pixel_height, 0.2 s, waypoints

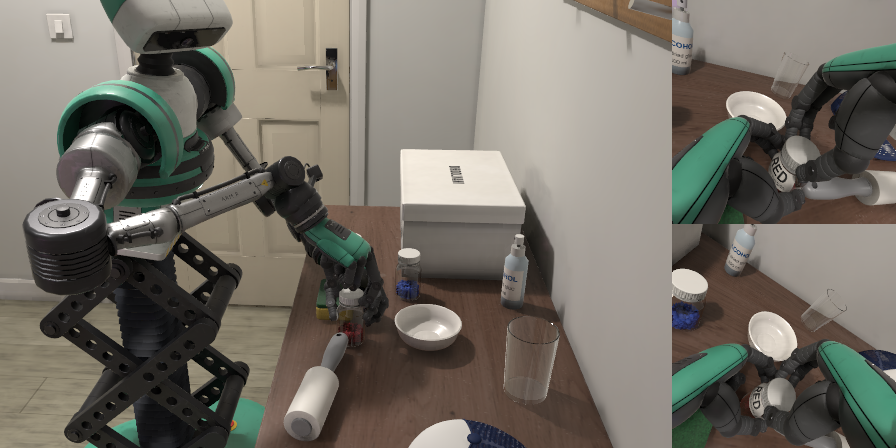R 18 549 933, 1 100 0, 95 -1 -31, 30, tips 20 27 124, 24 73 125, 5 72 124, -10 43 56, -22 41 51. L 20 592 934, -13 49 -86, -99 0 15, 40, tips 17 -20 124, 24 -75 125, 5 -76 124, -10 -43 56, -22 -42 51. Camera 639, 0 41 91, 100 1 0

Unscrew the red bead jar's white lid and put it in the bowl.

R348292089500484500485t493536484i498479494m501484494r500499500l501499500 L349315046500501500485t500459484i499520496m500519494r500500500l501500500
